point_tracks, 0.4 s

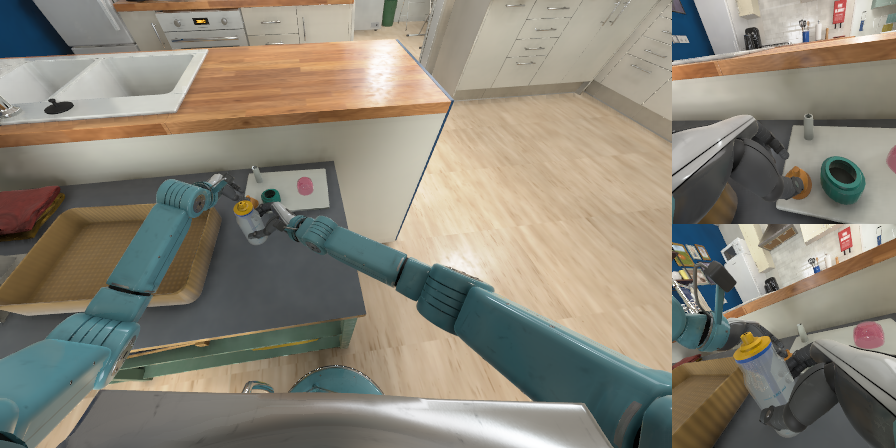R -223 3 615, -89 35 30, -11 -80 59, 50, tips 16 13 124, 22 78 125, 5 79 125. L -283 -88 681, 44 22 87, 59 65 -47, 19, tips 15 -23 125, 15 -71 126, 6 -43 74. Base. Camera 561, 0 -58 -81
0: (289.6, 207.9, 0.578)
1: (252.2, 234.7, 0.594)
2: (254.9, 214.2, 0.635)
3: (0.016, 0.013, 0.124)
4: (0.022, 0.078, 0.125)
5: (0.005, 0.079, 0.125)
10: (204.5, 178.3, 0.577)
11: (244.4, 197.9, 0.672)
12: (239.2, 190.3, 0.690)
13: (0.015, -0.023, 0.125)
14: (0.015, -0.071, 0.126)
15: (0.006, -0.043, 0.074)
base: (0.000, 0.000, 0.000)

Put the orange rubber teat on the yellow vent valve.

0: (289.7, 208.1, 0.579)
1: (252.7, 232.5, 0.599)
2: (254.8, 216.5, 0.632)
3: (0.020, 0.060, 0.108)
4: (0.020, 0.046, 0.116)
5: (0.005, 0.061, 0.120)
10: (210.3, 180.7, 0.590)
11: (248.6, 199.5, 0.686)
12: (243.5, 192.0, 0.704)
13: (0.015, -0.022, 0.125)
14: (0.015, -0.070, 0.126)
